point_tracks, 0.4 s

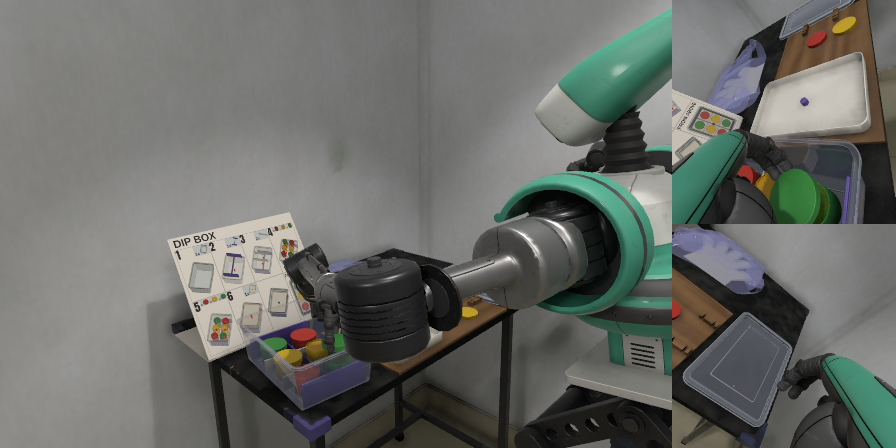R 577 3 1277, 5 97 25, -66 -16 74, 66, tips 15 6 125, 24 88 126, 6 87 126, -10 40 66, -22 39 60. L -2 233 964, 6 97 24, -25 25 -94, 54, tips 15 -11 124, 24 -80 126, 6 -79 125, -10 -43 56, -22 -41 51. Base. Camera 1341, -5 -97 -24
0: (550.9, 180.5, 1.246)
1: (564.1, 226.8, 1.245)
2: (532.6, 221.7, 1.309)
3: (0.015, 0.006, 0.125)
4: (0.024, 0.088, 0.126)
5: (0.006, 0.087, 0.126)
6: (-0.010, 0.040, 0.066)
7: (-0.022, 0.039, 0.060)
10: (330.7, 281.6, 0.935)
11: (329.6, 345.4, 0.929)
12: (338.5, 328.3, 0.999)
13: (0.015, -0.011, 0.124)
14: (0.024, -0.080, 0.126)
15: (0.006, -0.079, 0.125)
16: (-0.010, -0.043, 0.056)
17: (-0.022, -0.041, 0.051)
base: (0.000, 0.000, 0.000)

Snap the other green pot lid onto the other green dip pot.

0: (551.0, 180.4, 1.246)
1: (564.2, 226.8, 1.245)
2: (532.6, 221.7, 1.308)
4: (0.024, 0.087, 0.126)
7: (-0.021, 0.039, 0.060)
10: (331.9, 297.3, 0.943)
11: (331.7, 358.8, 0.944)
12: (338.7, 344.4, 0.999)
13: (0.016, -0.024, 0.123)
14: (0.024, -0.074, 0.125)
15: (0.006, -0.073, 0.124)
16: (-0.011, -0.042, 0.057)
